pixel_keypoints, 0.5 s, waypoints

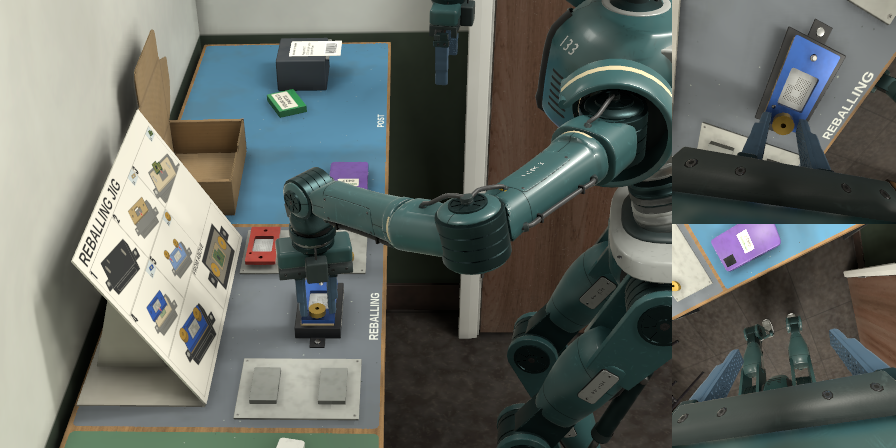R 196 -285 1856, 4 82 57, 23 -56 80, 110. L -29 126 1632, 4 82 57, 99 -11 8, 33. Base. Camera 1929, -4 -82 -57

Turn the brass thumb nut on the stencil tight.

R610163500 L476526500491619499470621502 B500500500
